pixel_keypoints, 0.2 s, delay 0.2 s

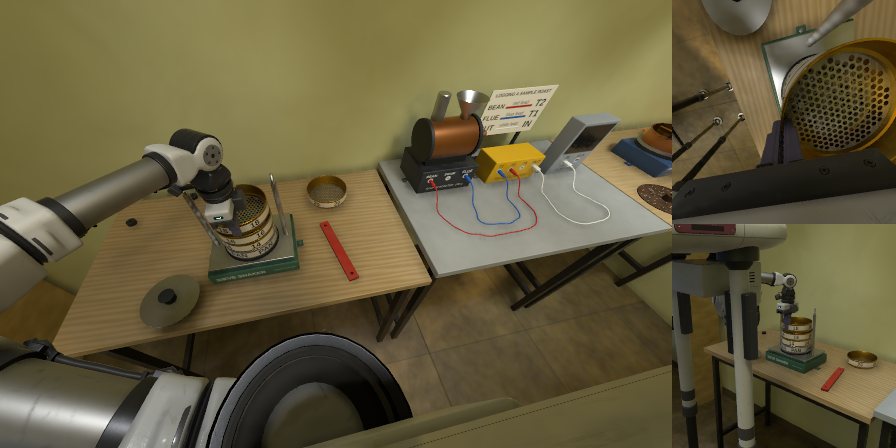R -245 14 598, 0 64 77, -20 -75 63, 3. Base. Camera 674, 0 -64 -77

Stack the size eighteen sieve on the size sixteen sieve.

R385460520401523503403501531
